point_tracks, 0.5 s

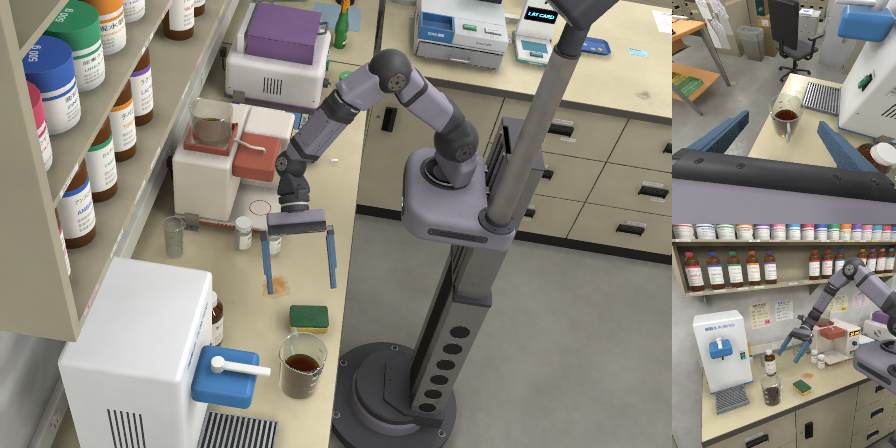R -76 138 1536, 10 99 -10, -99 8 -11, 128. Camera 2204, 13 -70 -70
0: (296.0, 231.4, 1.549)
1: (334.0, 282.0, 1.545)
2: (267.5, 288.3, 1.528)

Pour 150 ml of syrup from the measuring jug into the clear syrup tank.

0: (301.5, 257.3, 1.603)
1: (334.5, 308.3, 1.609)
2: (270.8, 310.9, 1.580)
